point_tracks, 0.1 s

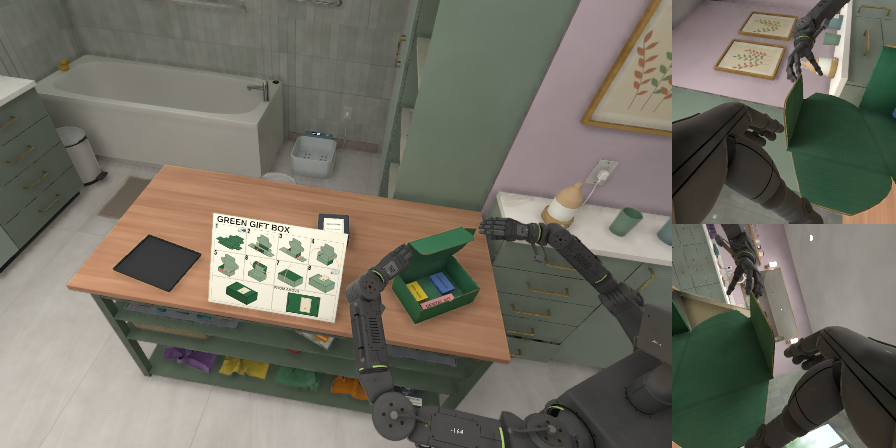R 500 34 1227, -73 6 68, -67 -26 -70, 81, tips 13 -11 103, 18 89 104, 3 90 105, -10 90 102, -24 88 86. L 179 116 1121, 13 -12 98, -85 50 17, 81, tips 13 11 103, 18 -89 104, 4 -89 106, -11 -90 102, -23 -87 86. Base. Camera 1074, 8 -71 -70
0: (526.3, 231.7, 1.146)
1: (492.7, 236.8, 1.262)
2: (480.8, 229.4, 1.192)
3: (0.013, -0.011, 0.103)
4: (0.018, 0.089, 0.104)
5: (0.003, 0.090, 0.105)
6: (-0.010, 0.090, 0.102)
7: (-0.024, 0.088, 0.086)
10: (396.0, 271.5, 1.003)
11: (380.1, 269.5, 1.130)
12: (409.4, 253.3, 1.113)
13: (0.013, 0.011, 0.103)
14: (0.018, -0.089, 0.104)
15: (0.004, -0.089, 0.106)
16: (-0.011, -0.090, 0.102)
17: (-0.023, -0.087, 0.086)
base: (0.000, 0.000, 0.000)

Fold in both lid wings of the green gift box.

0: (522.6, 232.3, 1.168)
1: (487.3, 231.1, 1.281)
2: (478.6, 227.1, 1.202)
3: (0.013, -0.011, 0.104)
4: (0.018, 0.090, 0.104)
10: (393.6, 272.9, 1.017)
11: (378.6, 263.4, 1.144)
12: (408.5, 249.7, 1.118)
13: (0.013, 0.011, 0.104)
17: (-0.023, -0.088, 0.085)
